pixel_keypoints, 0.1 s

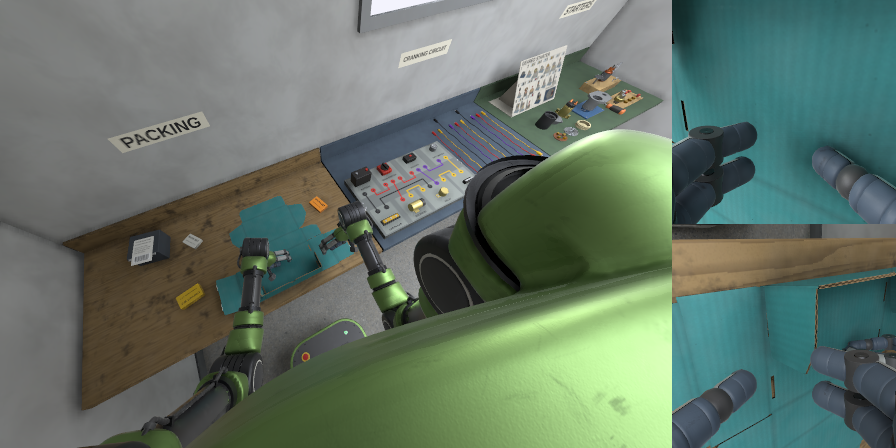R -29 97 887, -57 58 58, -68 7 -73, 32, tips 0 -25 146, 12 24 146, -12 24 147. L -223 155 935, 40 16 90, -79 56 25, 33, tips 0 26 145, 12 -24 147, -12 -24 147. Base. Camera 920, 0 -50 -87

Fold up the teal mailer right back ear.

R505492553494517553483520548t500500500i500501500m500500500 L426555508440562510453549504t500520502i500500500m500500500 B500500500
